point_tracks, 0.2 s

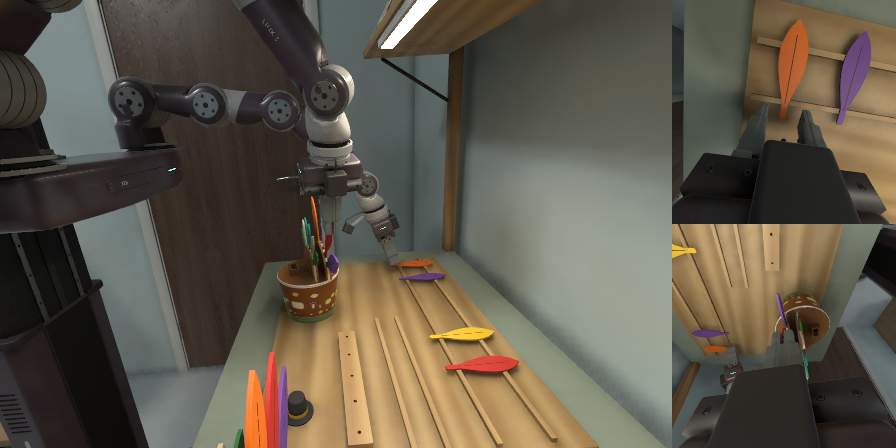R -10 2 568, 0 85 53, -97 14 -22, 2. L 159 92 897, 38 88 29, 5 29 -96, 40. Base. Camera 413, -6 -95 -30
0: (329.0, 159.9, 0.505)
1: (335.6, 223.2, 0.571)
2: (323.4, 224.9, 0.566)
10: (377.0, 217.9, 0.863)
11: (393.8, 259.8, 0.869)
12: (389.2, 251.5, 0.926)
base: (0.000, 0.000, 0.000)

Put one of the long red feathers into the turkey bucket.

0: (329.8, 160.1, 0.506)
1: (337.1, 223.1, 0.572)
2: (323.4, 225.0, 0.566)
10: (377.5, 219.0, 0.863)
11: (394.2, 260.9, 0.869)
12: (389.6, 252.6, 0.927)
